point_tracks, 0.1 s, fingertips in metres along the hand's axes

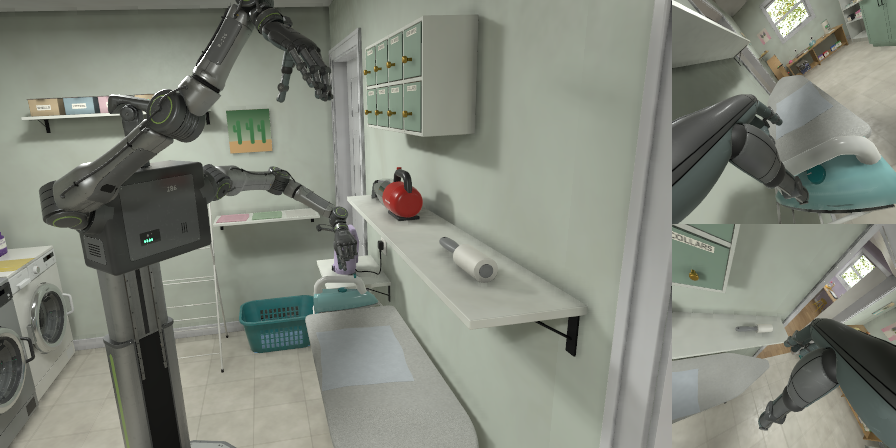R -75 -296 1035, 4 97 26, 81 12 -57, 114, tips 18 -13 147, 25 124 148, 5 125 149, -15 125 145, -33 123 122. L 29 180 1910, 9 99 -5, -14 6 99, 80, tips 18 11 148, 20 -121 149, 7 -52 95, -12 -48 79, -25 -47 70. Camera 1710, -5 -97 -26
0: (299.0, 37.8, 1.004)
1: (280.5, 95.2, 1.073)
2: (325.8, 92.4, 0.997)
3 thumb: (0.018, -0.013, 0.147)
4 index: (0.025, 0.124, 0.148)
5 middle: (0.005, 0.125, 0.149)
6 ring: (-0.015, 0.125, 0.145)
7 little: (-0.033, 0.123, 0.122)
10: (339.3, 237.4, 1.916)
11: (340.1, 265.3, 1.959)
12: (343.7, 266.1, 1.861)
13 thumb: (0.018, 0.011, 0.148)
14 index: (0.020, -0.121, 0.149)
15 middle: (0.007, -0.052, 0.095)
16 ring: (-0.012, -0.048, 0.079)
17 little: (-0.025, -0.047, 0.070)

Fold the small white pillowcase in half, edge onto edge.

0: (299.0, 37.8, 1.004)
1: (280.5, 95.3, 1.073)
2: (325.8, 92.4, 0.997)
10: (339.3, 237.4, 1.916)
11: (340.1, 265.3, 1.961)
12: (343.8, 266.2, 1.859)
13 thumb: (0.018, 0.013, 0.147)
14 index: (0.018, -0.125, 0.148)
15 middle: (0.007, -0.052, 0.089)
17 little: (-0.025, -0.047, 0.071)
